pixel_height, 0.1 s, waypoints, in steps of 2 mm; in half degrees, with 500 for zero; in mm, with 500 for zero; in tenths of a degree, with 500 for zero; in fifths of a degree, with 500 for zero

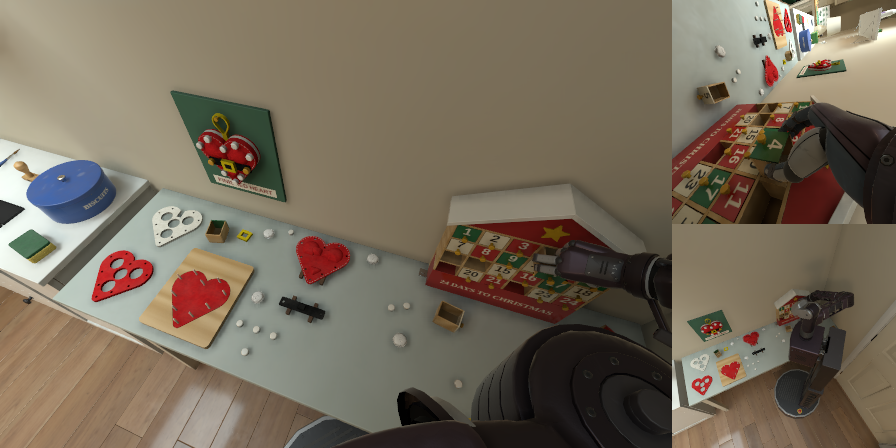R 401 482 278, 18 82 54, -95 0 32, 41, tips 13 12 104, 20 66 105, 5 66 105, -8 35 47, -18 35 43. Base. Head -26 52. Camera 1521, 0 78 62, 100 0 0

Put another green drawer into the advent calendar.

R555263519500500499485t501517497i499491499m500491498r500499501l500500500 B500500500 E501500
